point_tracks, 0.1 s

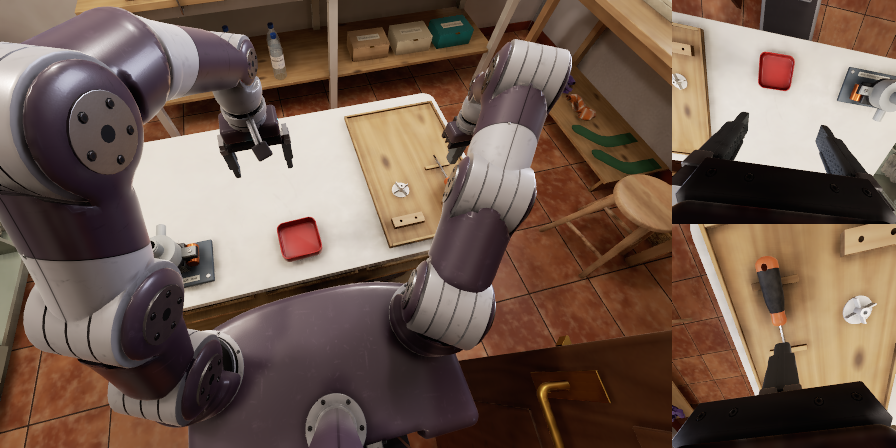R 328 -187 858, 0 46 89, -97 21 -11, 0. L -147 -120 613, 0 46 89, -97 21 -11, 94. Base. Head -13 63. Camera 780, 0 -45 -89
0: (467.7, 125.0, 0.752)
1: (454.6, 156.1, 0.859)
2: (447.9, 157.4, 0.857)
10: (246.6, 117.8, 0.506)
11: (233.5, 168.6, 0.607)
12: (290.0, 158.1, 0.619)
base: (0.000, 0.000, 0.000)
head: (-0.235, 1.098)

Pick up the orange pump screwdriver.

0: (467.9, 124.8, 0.749)
1: (454.7, 156.0, 0.857)
2: (448.1, 157.3, 0.855)
10: (246.0, 118.1, 0.504)
11: (233.0, 169.0, 0.605)
12: (289.7, 158.3, 0.617)
